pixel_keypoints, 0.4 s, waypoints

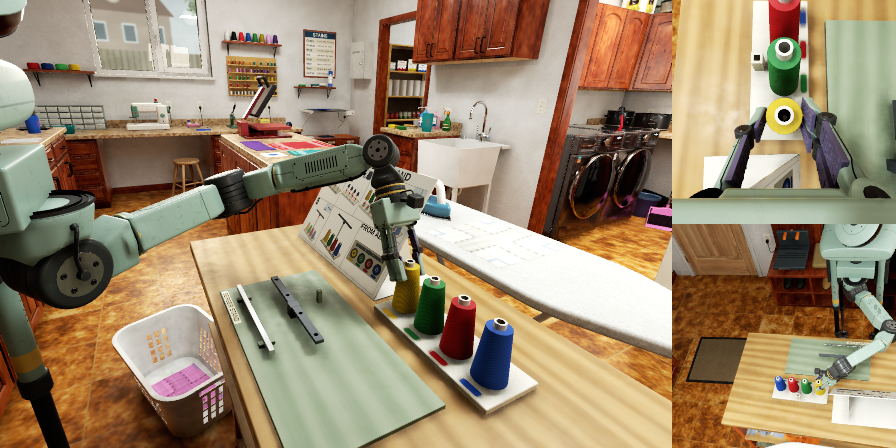R 146 92 728, 21 97 -11, -89 14 -44, 43. Base. Camera 448, 2 -93 -36

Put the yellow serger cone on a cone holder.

R557481500585562504555573496 B500500500
